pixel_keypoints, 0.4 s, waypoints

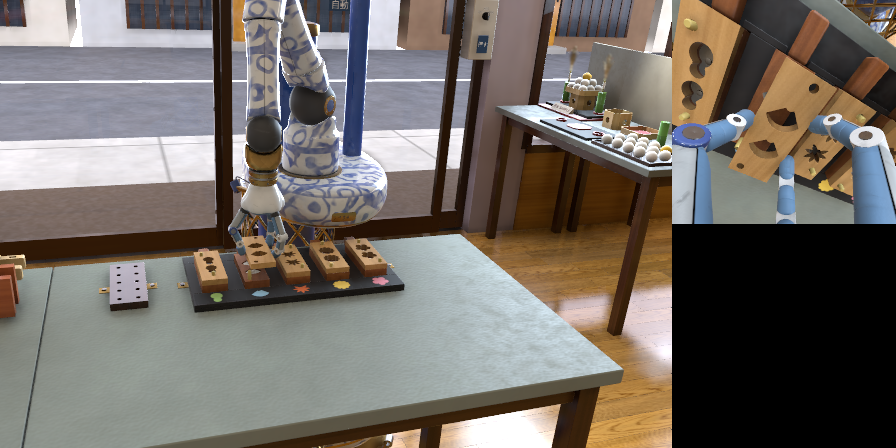R -159 51 1426, -5 92 38, 96 -6 29, 60, tips 0 -43 147, 29 20 146, -29 21 145. Base. Camera 664, 5 -93 -37

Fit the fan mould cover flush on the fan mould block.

R422460502405539503435536500t500512498i495493498m503493499 B500500500
